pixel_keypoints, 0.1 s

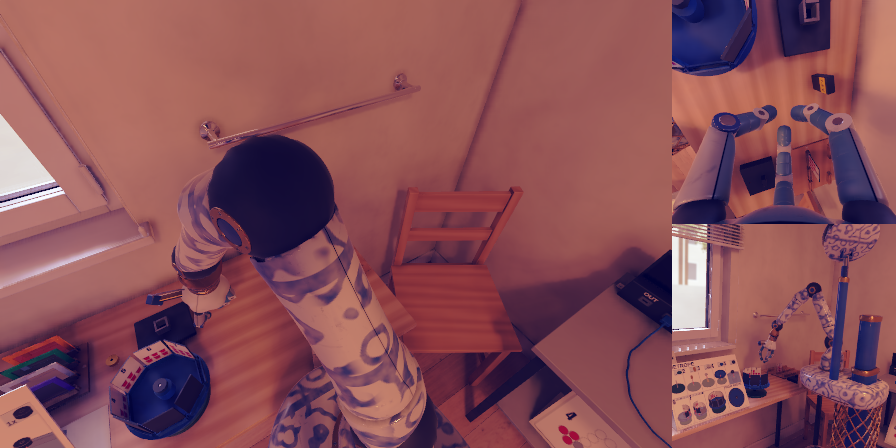R -288 189 710, -24 54 81, 14 -80 58, 19, tips 0 -18 147, 15 9 146, -15 9 146. Base. Head -29 46. Camera 1549, 0 -69 -72

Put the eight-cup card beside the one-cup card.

R395567556396610552399582552t500500500i499500499m500500500
